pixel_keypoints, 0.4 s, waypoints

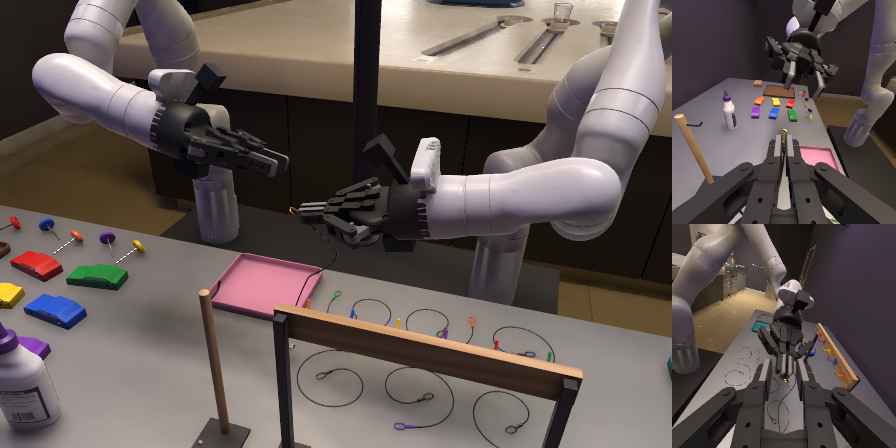R -93 -81 696, 91 35 -20, -30 26 -92, 28. L -23 -14 690, -93 4 37, 28 -58 77, 3. Camera 603, 0 -86 -52

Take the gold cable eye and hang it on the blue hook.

R358399508444403481427424488 L589481482498453473493462476
